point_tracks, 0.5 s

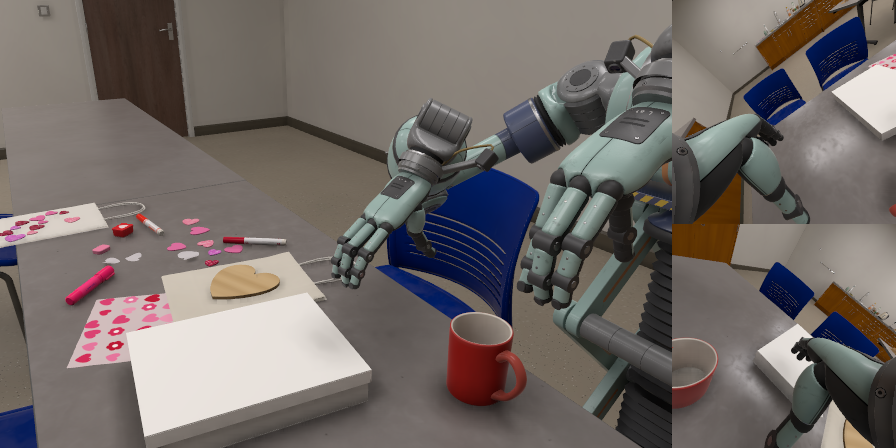R 82 68 772, 0 93 36, -77 23 -60, 96, tips 15 -31 112, 21 127 109, 4 124 113, -13 129 106. L 207 34 458, 1 93 37, 86 -19 47, 96, tips 15 12 123, 21 -106 124, 4 -106 125, -13 -107 122. Camera 480, -1 -93 -37
0: (396.3, 189.9, 0.728)
1: (420.4, 259.6, 0.806)
2: (362.7, 283.0, 0.737)
3: (0.015, -0.031, 0.112)
4: (0.021, 0.127, 0.109)
5: (0.004, 0.124, 0.113)
6: (-0.013, 0.129, 0.106)
10: (606.2, 121.2, 0.414)
11: (623.1, 248.6, 0.486)
12: (533.4, 280.4, 0.431)
13: (0.015, 0.012, 0.123)
14: (0.021, -0.106, 0.124)
15: (0.004, -0.106, 0.125)
16: (-0.013, -0.107, 0.122)

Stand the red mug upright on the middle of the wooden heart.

0: (476.1, 206.8, 0.656)
1: (484.3, 278.6, 0.743)
2: (446.6, 313.5, 0.656)
4: (0.021, 0.124, 0.112)
6: (-0.013, 0.125, 0.110)
10: (606.4, 121.2, 0.414)
11: (623.1, 248.7, 0.486)
12: (533.4, 280.4, 0.431)
